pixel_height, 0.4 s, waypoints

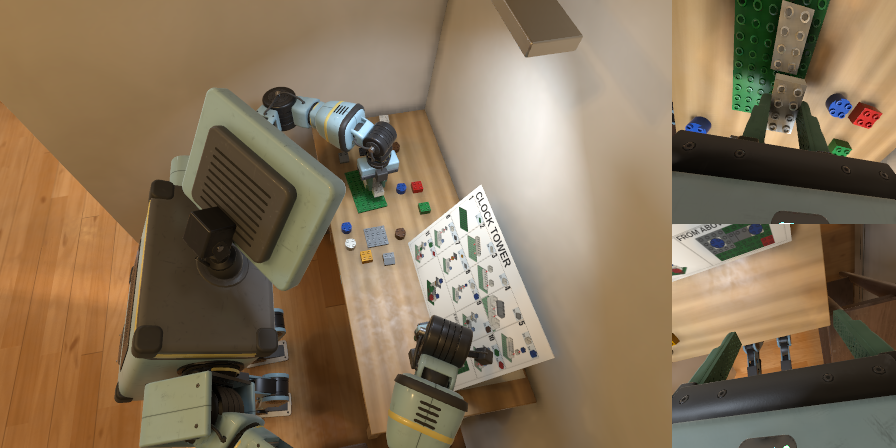R 164 912 176, 0 100 0, 13 0 -99, 110. L 95 1054 739, 1 100 1, 96 -1 26, 30. Base. Camera 1116, -2 87 50, 100 3 0

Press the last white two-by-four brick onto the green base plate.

R425365204 L373190038499500501471 B500500500
